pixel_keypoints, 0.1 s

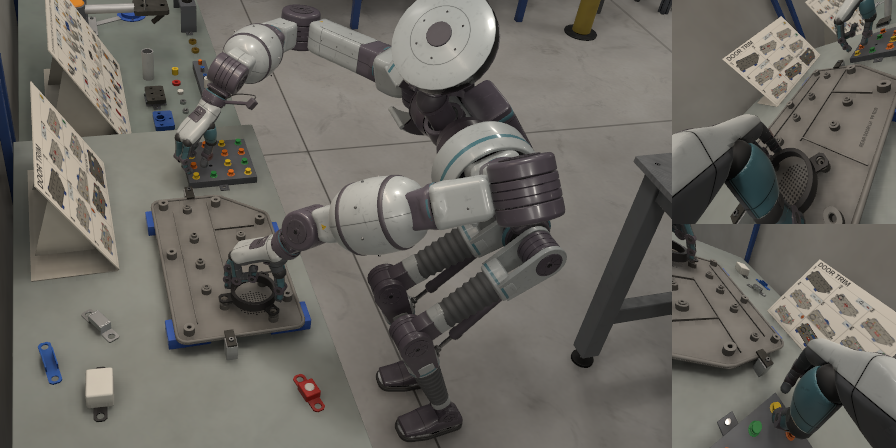R -363 -153 2140, -10 76 64, -72 39 -58, 14, tips 21 34 153, 23 81 154, 8 55 93. L -180 138 1790, -9 77 63, 97 22 -13, 64, tips 21 0 153, 22 -113 155, 9 -56 79. Base. Camera 1348, 10 -76 -64

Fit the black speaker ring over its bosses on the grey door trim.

R360353500366406501354415499t500500500i500500500m500500500 L418535502432602503401591502t500486501i501514501m500500500 B500500500
